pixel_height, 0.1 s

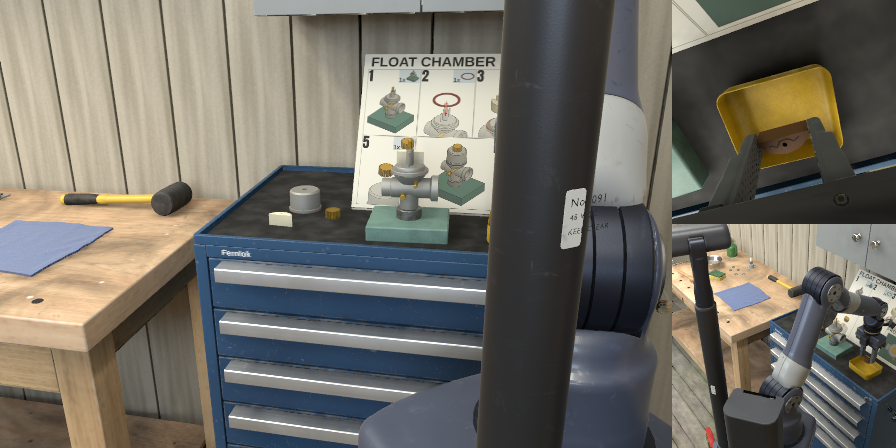R 293 298 928, 1 100 1, 97 -1 -25, 42. Base. Camera 366, -1 34 94, 100 2 0

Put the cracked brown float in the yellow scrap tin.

R527200062500500500496
